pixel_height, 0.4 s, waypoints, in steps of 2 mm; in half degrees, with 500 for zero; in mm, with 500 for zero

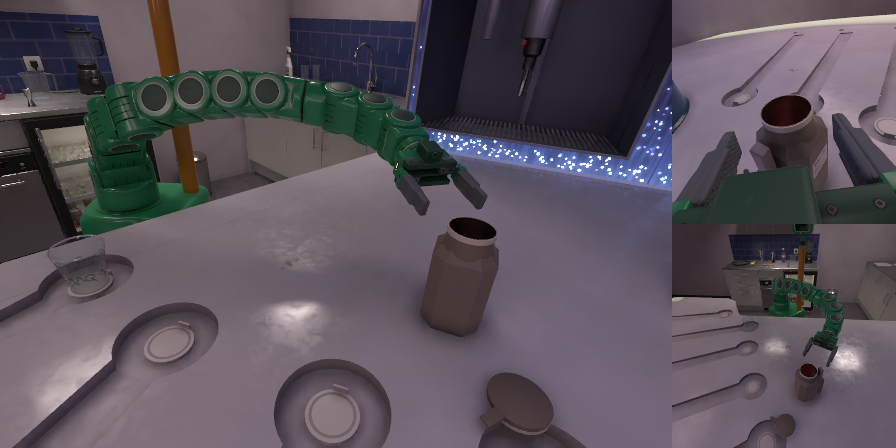R 194 236 504, 28 22 -93, -96 0 -29, 94. Camera 1370, 2 49 87, 100 -4 0

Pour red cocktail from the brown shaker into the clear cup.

R470225562500499500500
